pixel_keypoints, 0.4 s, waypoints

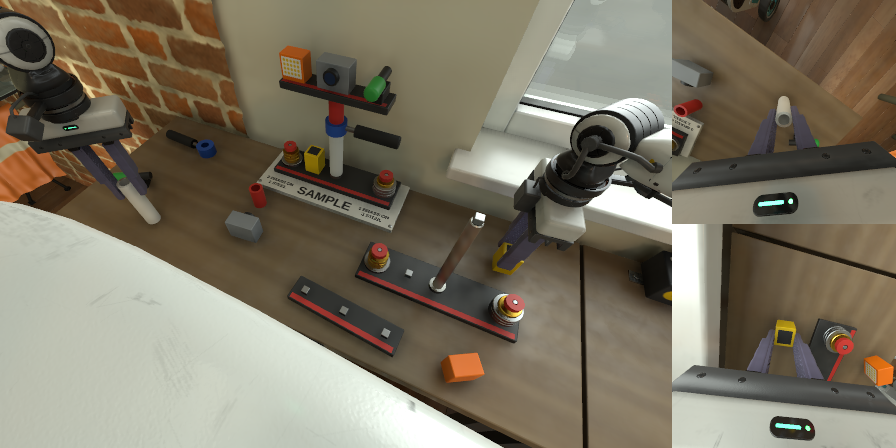R 305 52 546, -1 59 81, -34 76 -56, 33. L -383 -65 569, 0 59 81, -95 24 -18, 27. Base. Head 28 54. Camera 515, 0 -59 -81

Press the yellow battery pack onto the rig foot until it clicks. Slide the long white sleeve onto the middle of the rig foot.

R736465428691527426690541458 L268352425304440442316437434 B500500500
